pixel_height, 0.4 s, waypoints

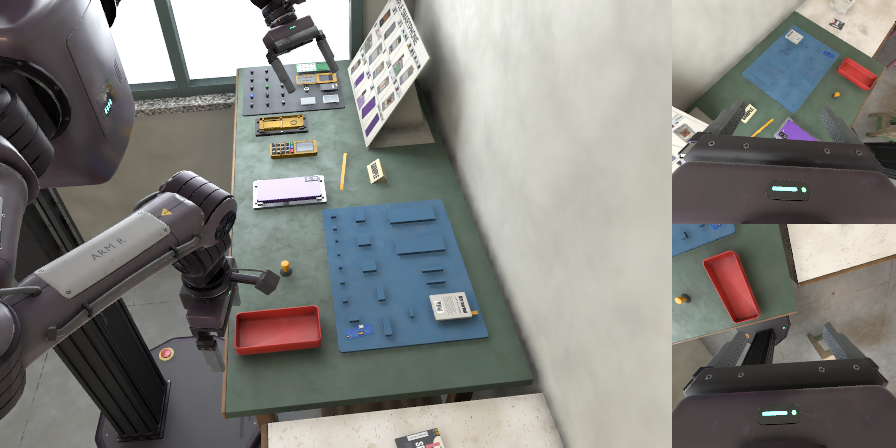R -192 731 470, 0 100 1, -8 1 -100, 110. L -68 634 1051, 45 71 -54, -77 0 -64, 110. Base. Camera 947, -2 72 69, 100 2 0

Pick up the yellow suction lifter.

R226327217499500500500 L312075312499500500500 B518595540
